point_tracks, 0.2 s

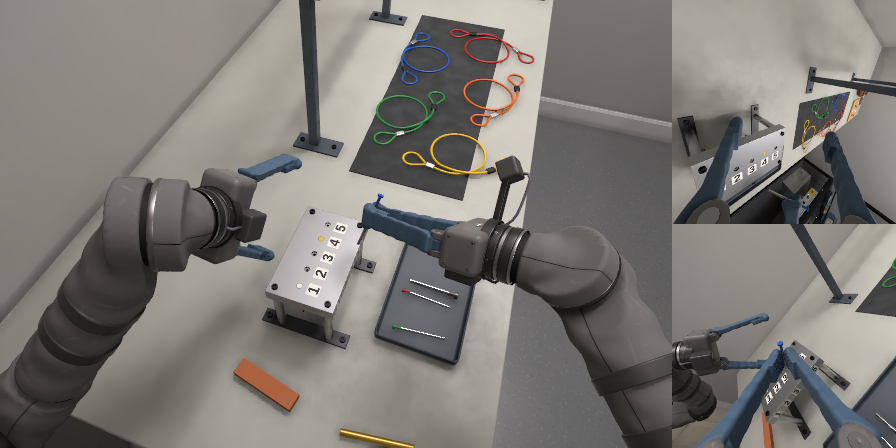R 52 -10 588, -78 -25 57, 61 -13 78, 2. L -87 -22 629, 31 -9 95, 30 -93 -19, 124. Camera 650, 0 -59 -80
0: (458.2, 239.6, 0.520)
1: (369.3, 216.3, 0.580)
2: (378.2, 214.4, 0.597)
10: (228.9, 213.4, 0.515)
11: (288.4, 159.0, 0.615)
12: (260.6, 253.7, 0.642)

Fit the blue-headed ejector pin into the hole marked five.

0: (437.4, 245.5, 0.516)
1: (354.2, 218.1, 0.582)
2: (363.7, 210.7, 0.593)
10: (229.0, 213.4, 0.515)
11: (288.4, 159.1, 0.615)
12: (260.6, 253.8, 0.642)
